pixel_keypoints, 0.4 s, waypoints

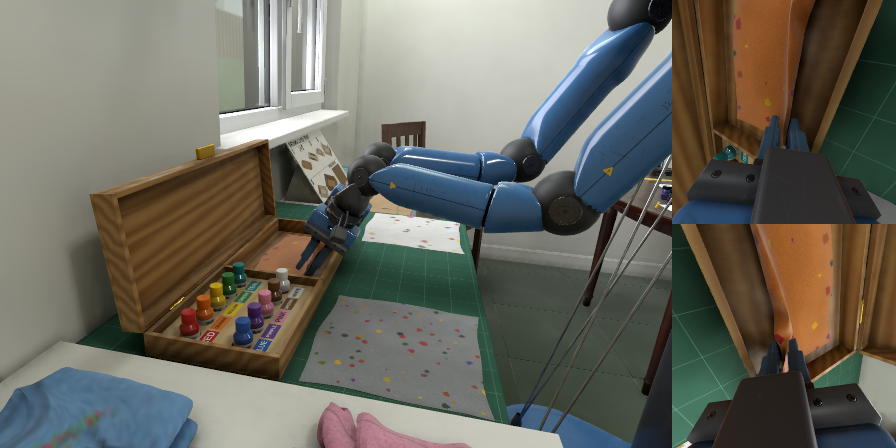R -22 30 1016, -52 76 38, -82 -57 0, 15. L -58 84 858, -52 77 38, 83 56 -1, 15. Base. Camera 391, 4 -94 -33

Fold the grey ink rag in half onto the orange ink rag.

R532430468511500469498487469 L519459461495541463479526463 B500500500
